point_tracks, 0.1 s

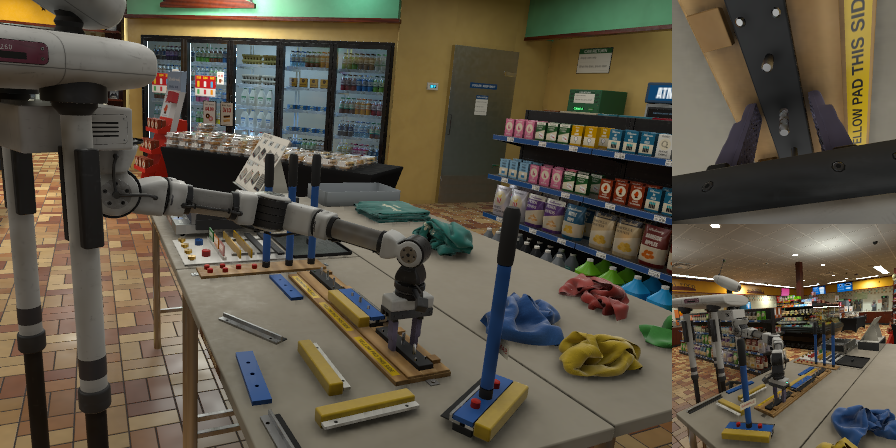R 155 276 1241, -7 97 24, -91 3 -41, 47. Base. Camera 583, 6 -97 -24
0: (407.5, 293.9, 1.212)
1: (414.3, 340.6, 1.255)
2: (389.4, 344.2, 1.227)
base: (0.000, 0.000, 0.000)

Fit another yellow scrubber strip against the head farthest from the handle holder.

0: (408.3, 287.7, 1.208)
1: (416.0, 334.6, 1.252)
2: (388.9, 338.3, 1.222)
